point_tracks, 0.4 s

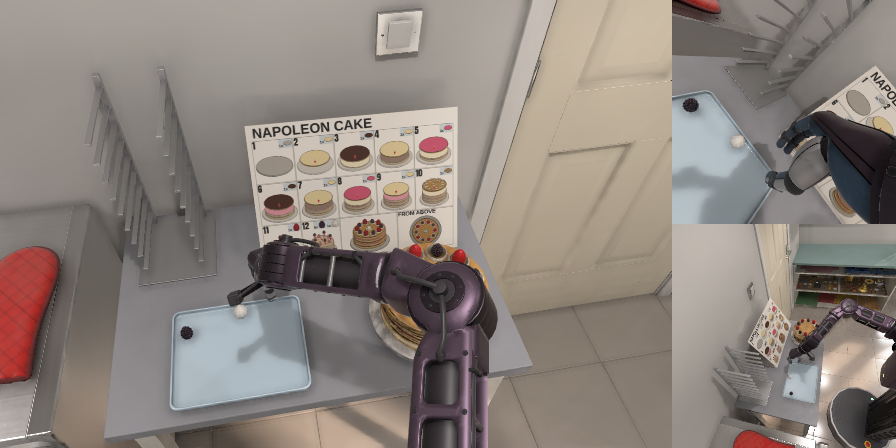R -126 112 957, 1 65 76, -41 -69 60, 32, tips 12 17 104, 20 61 105, 5 61 105, -8 34 55, -18 33 50. Base. Camera 1721, -1 -65 -76
0: (256.2, 244.0, 0.866)
1: (269.5, 296.8, 0.941)
2: (259.8, 275.0, 0.972)
3: (0.012, 0.017, 0.104)
4: (0.020, 0.061, 0.105)
5: (0.005, 0.061, 0.105)
6: (-0.008, 0.034, 0.055)
7: (-0.018, 0.033, 0.050)
base: (0.000, 0.000, 0.000)

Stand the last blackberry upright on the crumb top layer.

0: (194.1, 264.2, 0.869)
1: (212.2, 315.2, 0.945)
2: (204.3, 292.7, 0.976)
3: (0.013, 0.017, 0.104)
4: (0.019, 0.061, 0.105)
7: (-0.017, 0.033, 0.050)
